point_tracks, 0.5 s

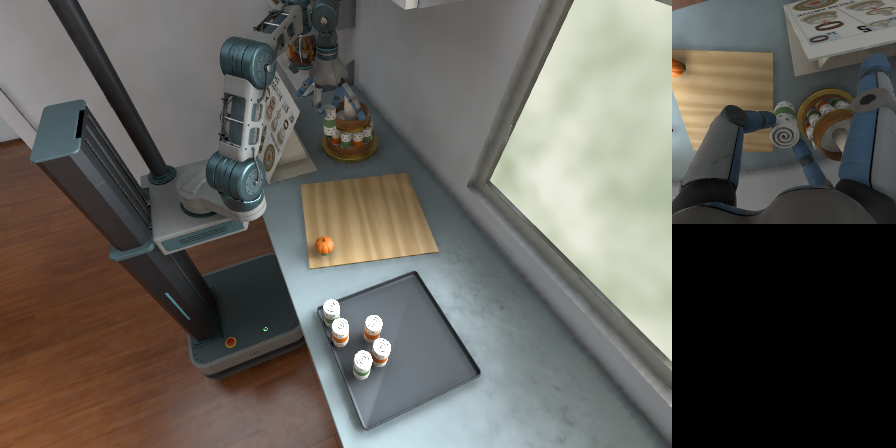R -21 -361 1037, 1 63 78, 57 -64 51, 38, tips 0 -28 158, 118 0 143, 0 30 158, -119 0 142. Base. Camera 1683, -2 -63 -78
0: (327.0, 68.7, 0.944)
1: (322.7, 111.4, 1.022)
2: (333.6, 102.7, 1.052)
3: (0.000, -0.028, 0.158)
4: (0.118, 0.000, 0.143)
5: (0.000, 0.030, 0.158)
6: (-0.119, 0.000, 0.142)
base: (0.000, 0.000, 0.000)

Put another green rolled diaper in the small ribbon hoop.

0: (326.3, 48.7, 1.026)
1: (323.7, 88.5, 1.108)
2: (331.6, 82.9, 1.130)
3: (0.000, -0.025, 0.157)
5: (0.000, 0.026, 0.157)
6: (-0.118, 0.000, 0.143)
